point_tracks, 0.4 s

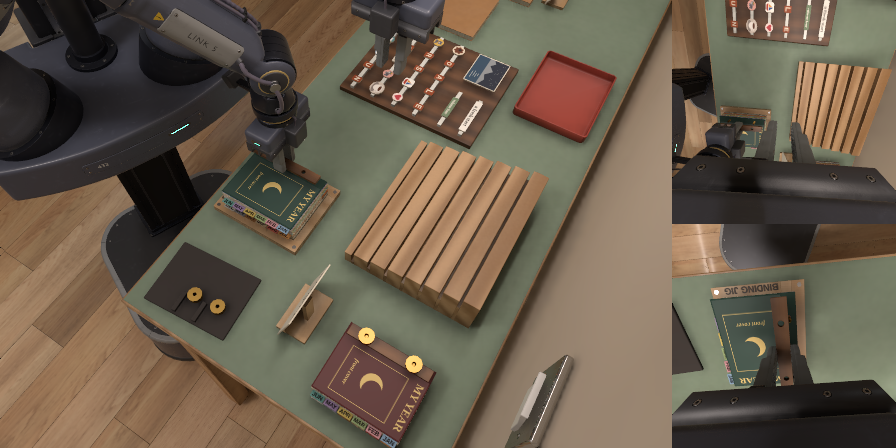R -90 -112 938, 1 49 87, 53 -74 41, 17. L 80 -235 777, 1 49 87, 85 46 -27, 18. Base. Camera 1654, -1 -49 -87
0: (275.6, 112.4, 0.834)
1: (277.0, 166.0, 0.931)
2: (289.2, 151.3, 0.946)
10: (398.1, -12.9, 0.673)
11: (402.0, 64.7, 0.772)
12: (378.9, 54.7, 0.782)
base: (0.000, 0.000, 0.000)

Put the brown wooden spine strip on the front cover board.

0: (280.2, 111.5, 0.845)
1: (283.9, 161.3, 0.945)
2: (290.4, 153.4, 0.953)
10: (398.2, -12.9, 0.673)
11: (402.1, 64.6, 0.773)
12: (379.0, 54.7, 0.783)
